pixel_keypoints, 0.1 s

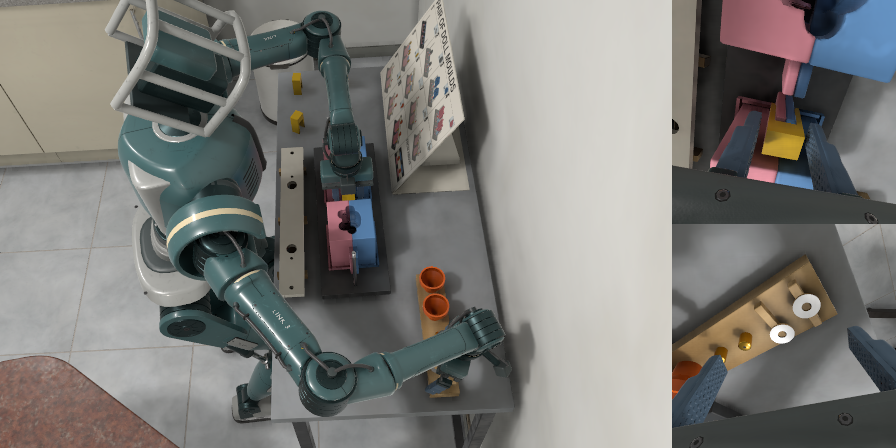R 209 280 1377, -24 44 86, -31 81 -50, 110. L 29 -58 1547, 6 54 84, 100 -8 -1, 41. Base. Camera 1378, -5 -55 -84

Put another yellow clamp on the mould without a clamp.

R625678500 L509409495525456496498459496 B500500500
